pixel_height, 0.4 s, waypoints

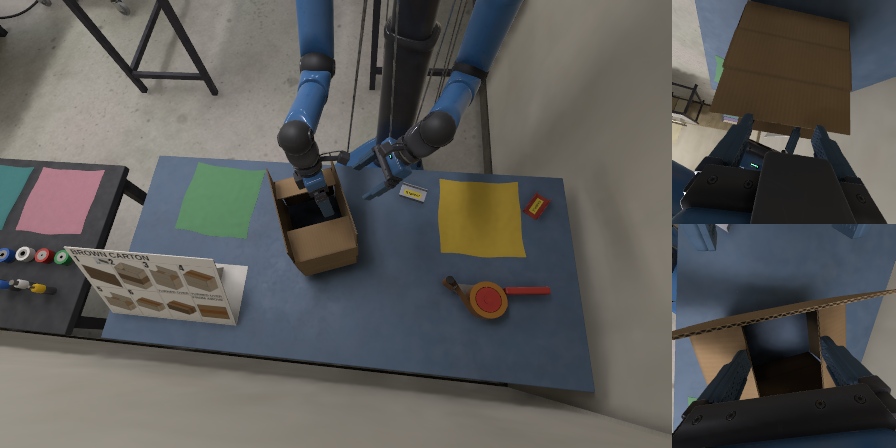R -83 811 375, 18 96 -20, 27 -25 -93, 94. L 26 761 396, -72 67 -20, 27 0 -96, 81. Base. Camera 1067, -6 94 34, 100 6 0

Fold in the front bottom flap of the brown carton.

R319194269500500501500 L363180306 B500500500
